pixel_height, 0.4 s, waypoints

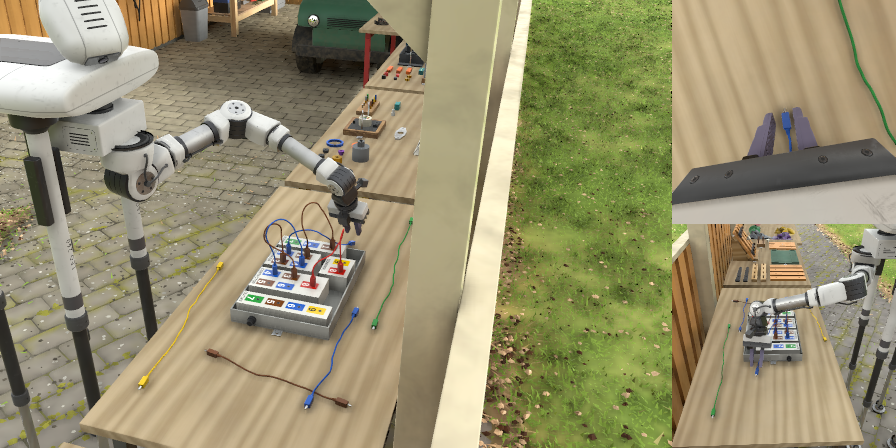R 72 970 1723, 19 90 39, 91 -1 -42, 26. Base. Camera 1026, 1 48 88, 100 -2 0

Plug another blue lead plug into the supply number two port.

R351238025501505499500 B500500500
